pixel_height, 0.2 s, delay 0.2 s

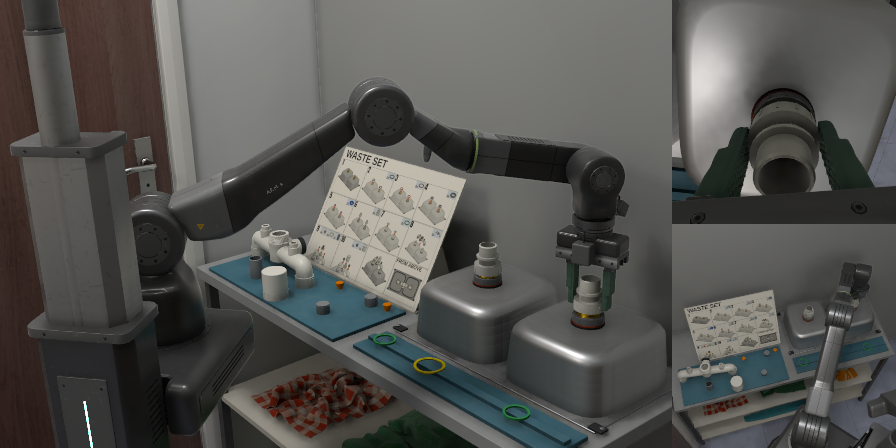R 408 627 1361, 0 100 0, 76 0 -65, 50. Base. Camera 781, -2 33 95, 100 5 0

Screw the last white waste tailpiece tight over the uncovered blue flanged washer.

R588298154500560500515
